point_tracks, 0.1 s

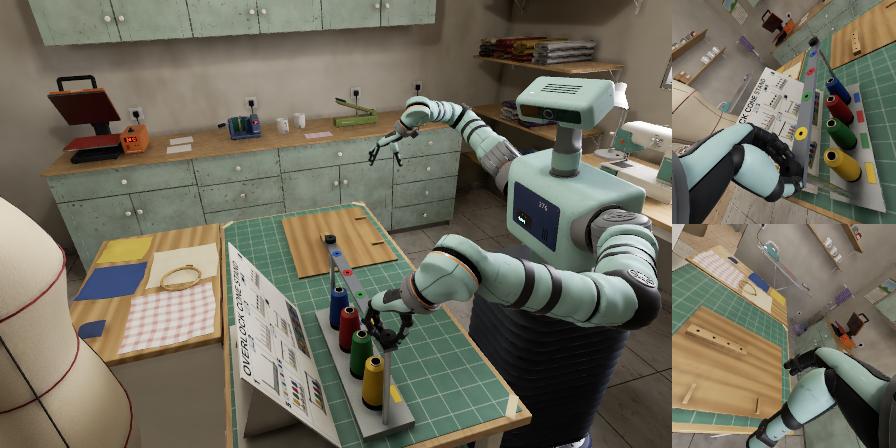R 171 -208 1331, 4 87 49, -97 -8 23, 81, tips 13 -10 103, 18 89 104, 3 90 105. L 90 189 662, 5 87 48, 88 19 -44, 20, tips 13 -23 104, 20 -55 105, 5 -56 105. Base. Camera 1607, -4 -88 -48
0: (385.5, 127.5, 1.273)
1: (399.6, 162.9, 1.320)
2: (370.3, 161.6, 1.343)
3: (0.013, -0.010, 0.103)
4: (0.018, 0.089, 0.104)
5: (0.003, 0.090, 0.105)
10: (389.3, 276.7, 0.604)
11: (399.1, 337.3, 0.653)
12: (376.9, 329.8, 0.671)
13: (0.013, -0.023, 0.104)
14: (0.020, -0.055, 0.105)
15: (0.005, -0.056, 0.105)
base: (0.000, 0.000, 0.000)

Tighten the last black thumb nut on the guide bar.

0: (385.4, 127.6, 1.274)
1: (399.4, 162.9, 1.320)
2: (370.1, 161.7, 1.343)
10: (389.5, 276.7, 0.606)
11: (394.0, 337.3, 0.655)
12: (381.5, 330.1, 0.671)
13: (0.013, -0.026, 0.104)
14: (0.020, -0.054, 0.105)
15: (0.005, -0.054, 0.105)
